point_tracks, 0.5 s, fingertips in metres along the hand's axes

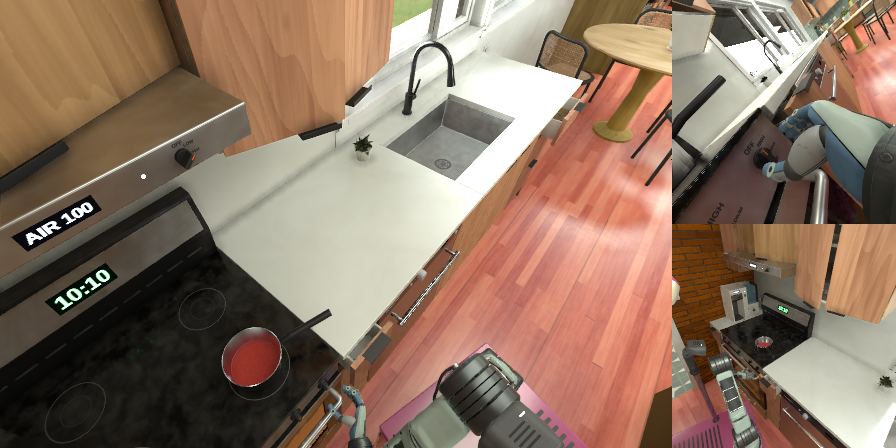R 7 492 997, -75 -42 51, 66 -59 47, 47, tips 12 9 104, 18 69 105, 4 69 105, -11 70 103, -23 71 91. Camera 1946, -2 -66 -76
0: (371.6, 427.5, 0.936)
1: (329.7, 406.9, 0.981)
2: (345.2, 387.4, 1.013)
3 thumb: (0.012, 0.009, 0.104)
4 index: (0.018, 0.069, 0.105)
5 middle: (0.004, 0.069, 0.105)
6 ring: (-0.011, 0.070, 0.103)
7 little: (-0.023, 0.071, 0.091)

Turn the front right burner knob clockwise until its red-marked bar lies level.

0: (372.2, 428.8, 0.942)
1: (330.6, 408.6, 0.988)
2: (345.8, 389.1, 1.020)
3 thumb: (0.013, 0.010, 0.104)
5 middle: (0.004, 0.070, 0.105)
